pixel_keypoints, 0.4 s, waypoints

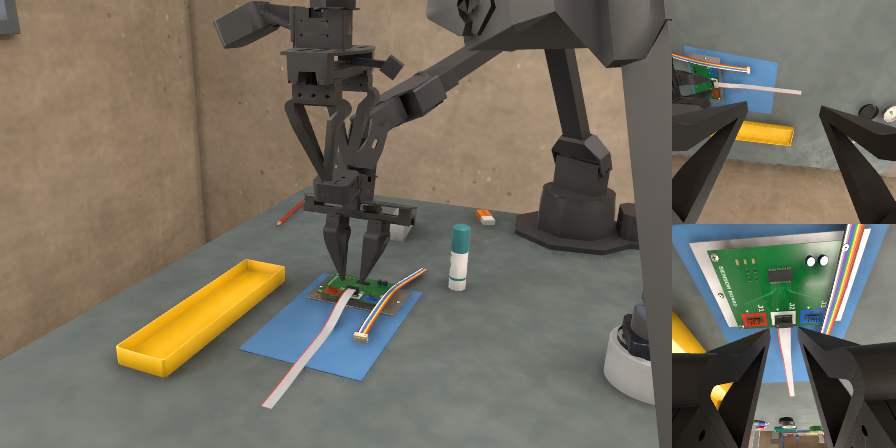R 22 68 817, -11 99 10, 91 14 -38, 25. L -1 -61 571, -1 94 33, -31 31 -90, 66. Camera 389, 0 -94 -34

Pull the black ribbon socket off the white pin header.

R524460508498584510531594508 L500205500
